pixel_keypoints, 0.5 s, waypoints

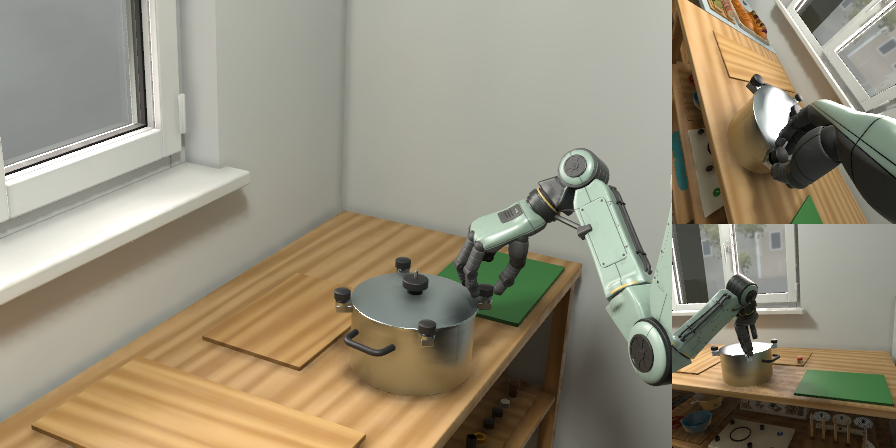R 267 110 1684, -14 85 51, -98 -7 -17, 25, tips 19 33 149, 31 78 150, 8 76 150, -13 48 80. Base. Camera 1662, 2 -93 -37

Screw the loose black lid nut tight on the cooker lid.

R658502502655595493641587505t502512497i499494498m500497498r500500493 B500500500
